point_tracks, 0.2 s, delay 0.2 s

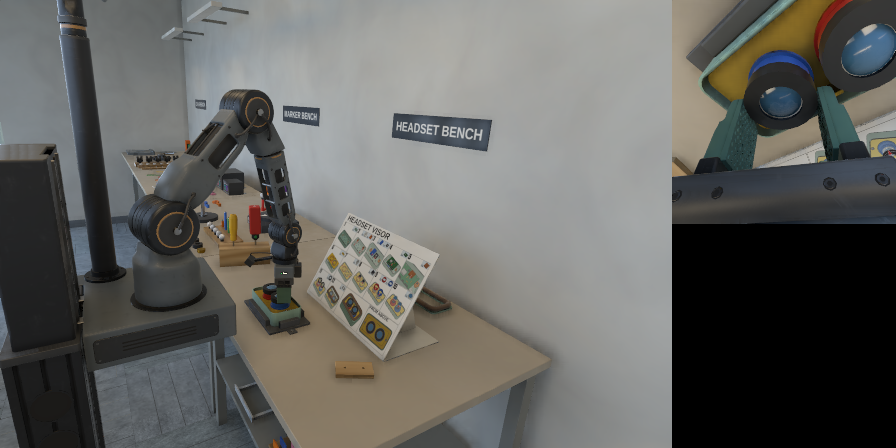R -150 202 1143, -5 96 29, -9 -30 95, 53. Base. Camera 610, 5 -96 -29
0: (283.8, 254.0, 1.107)
1: (282.9, 298.6, 1.108)
2: (283.8, 286.9, 1.177)
base: (0.000, 0.000, 0.000)

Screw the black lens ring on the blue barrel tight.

0: (283.1, 255.0, 1.103)
1: (277.4, 298.8, 1.108)
2: (287.9, 289.0, 1.168)
